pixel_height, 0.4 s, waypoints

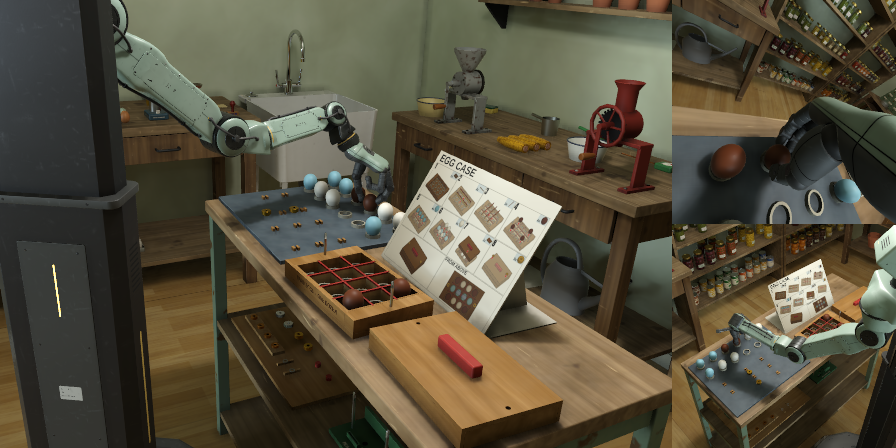R 125 613 1771, 0 100 0, 99 0 -14, 31, tips 19 29 149, 30 79 150, 8 78 150, -13 48 79. Base. Camera 674, 1 37 93, 100 -4 0

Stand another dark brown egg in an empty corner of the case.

R371177118500500500484t501511498i500495499m500495498r500500495 B500500500
